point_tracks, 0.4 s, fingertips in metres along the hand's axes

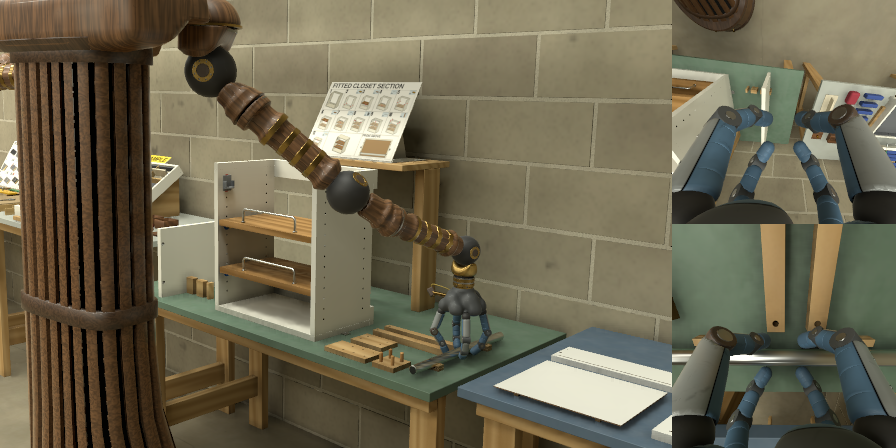R 350 351 2173, -3 99 16, 100 2 3, 59, tips 0 -39 179, 40 0 179, 0 40 179, -40 0 179. L -744 -347 2647, 10 94 32, -98 14 -11, 50, tips 0 35 178, 35 0 179, 0 -35 178, -35 0 178. Base. Camera 726, 2 -99 -16
0: (461.3, 306.3, 2.154)
1: (445.1, 347.4, 2.172)
2: (473.0, 347.8, 2.175)
3 thumb: (0.000, -0.039, 0.179)
4 index: (0.040, 0.000, 0.179)
5 middle: (0.000, 0.040, 0.179)
6 ring: (-0.040, 0.000, 0.179)
10: (111.3, 87.1, 2.608)
11: (107.7, 123.3, 2.643)
12: (128.4, 120.7, 2.651)
13 thumb: (0.000, 0.035, 0.178)
14 index: (0.035, 0.000, 0.179)
15 middle: (0.000, -0.035, 0.178)
16 ring: (-0.035, 0.000, 0.178)
base: (0.000, 0.000, 0.000)

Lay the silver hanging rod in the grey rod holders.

0: (461.1, 307.2, 2.154)
1: (445.0, 348.3, 2.173)
2: (473.1, 348.6, 2.175)
5 middle: (0.000, 0.039, 0.179)
10: (111.2, 87.1, 2.608)
11: (107.6, 123.3, 2.643)
12: (128.4, 120.7, 2.651)
16 ring: (-0.034, 0.001, 0.178)
